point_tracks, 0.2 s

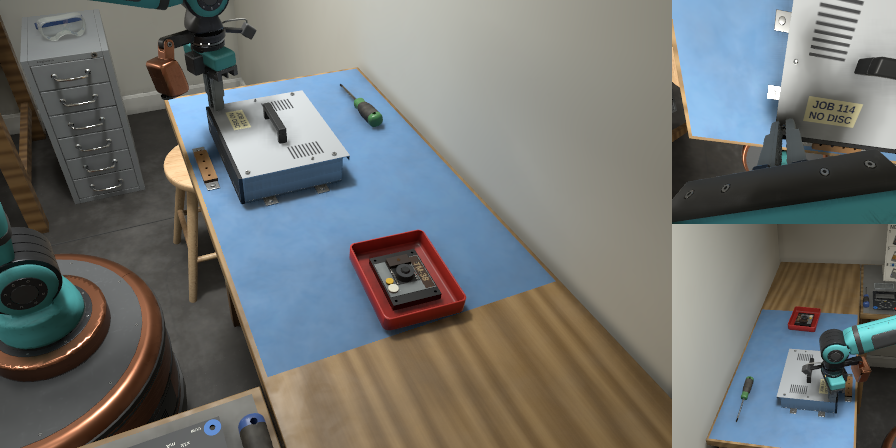R -245 -248 1107, -2 75 67, 70 49 -52, 8. Camera 633, 3 -74 -67
0: (207.2, 44.5, 1.027)
1: (211.2, 98.7, 1.114)
2: (219.1, 103.7, 1.100)

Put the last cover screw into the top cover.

0: (207.0, 44.0, 1.026)
1: (205.2, 99.0, 1.110)
2: (224.4, 102.5, 1.102)
